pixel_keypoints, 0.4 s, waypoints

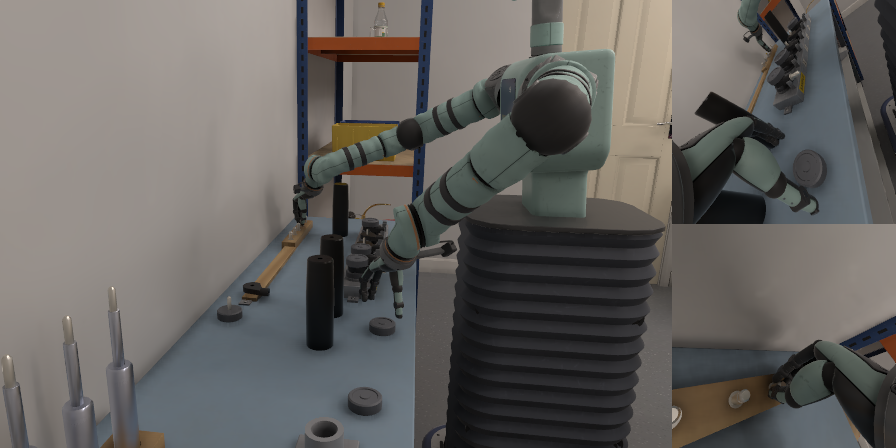R -110 -10 1664, -1 97 25, -52 -22 83, 5, tips 13 30 105, 18 47 105, 3 48 105. L 89 150 995, -1 97 25, 52 22 -82, 81, tips 13 8 104, 18 -86 105, 3 -87 105. Base. Camera 451, 1 -97 -25

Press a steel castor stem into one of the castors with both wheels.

R464430497465486500464485495t500505499i500497499m500496499 L548526501561630503532605498m500500500 B500501500
